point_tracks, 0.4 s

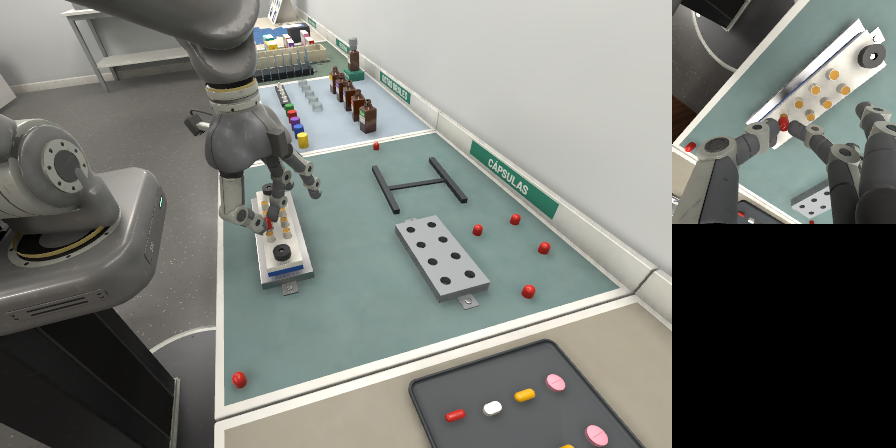R -111 -13 516, 6 76 65, 51 -58 63, 9, tips 0 -17 175, 30 96 176, 0 15 177, -30 95 176. Base. Camera 407, -6 -76 -65
0: (246.6, 145.1, 0.438)
1: (258.6, 219.8, 0.507)
2: (270.4, 209.4, 0.525)
3: (0.000, -0.017, 0.175)
4: (0.030, 0.096, 0.176)
5: (0.000, 0.015, 0.177)
6: (-0.030, 0.095, 0.176)
base: (0.000, 0.000, 0.000)

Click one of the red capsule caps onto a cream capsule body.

0: (249.5, 154.2, 0.448)
1: (262.7, 224.5, 0.520)
2: (270.6, 217.3, 0.533)
3: (0.000, -0.009, 0.172)
5: (0.000, 0.002, 0.173)
